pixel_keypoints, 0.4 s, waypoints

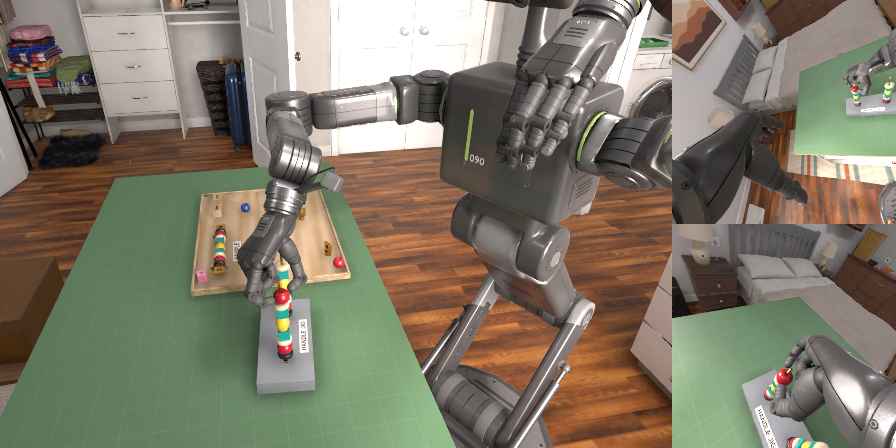R -85 121 760, 23 93 30, -70 37 -61, 17, tips 17 24 106, 17 67 108, 6 44 64, -10 43 57, -22 41 52. L 234 -97 567, 1 86 51, 77 -33 55, 96, tips 15 12 123, 21 -106 124, 4 -106 125, -13 -107 122, -28 -104 102. Base. Camera 643, 0 -86 -51

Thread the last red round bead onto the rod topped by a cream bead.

R421461536450555540432573533t499497500i499505500m500499509r500498504l501497505 L720214500 B500500500
